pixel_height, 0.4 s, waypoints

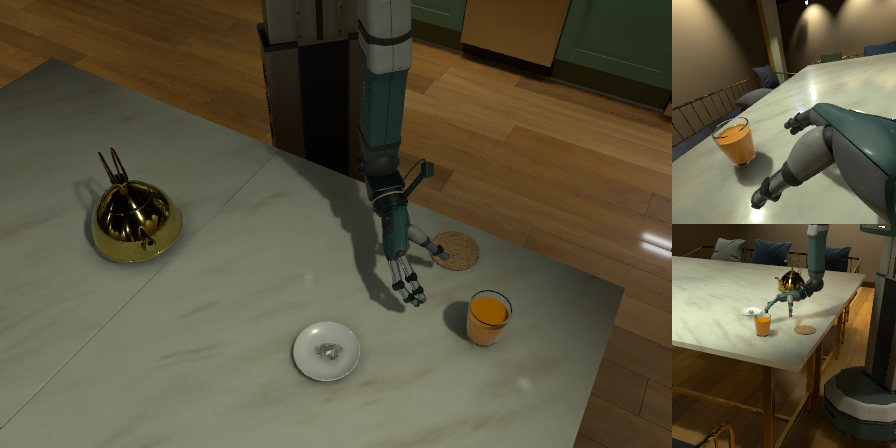R 160 840 624, 67 60 -44, -49 -8 -87, 96, tips 15 -12 123, 21 106 124, 4 107 125. Camera 909, -1 75 67, 100 1 0

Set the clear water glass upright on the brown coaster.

R443297056496508476500t500500499i500500500m500500500
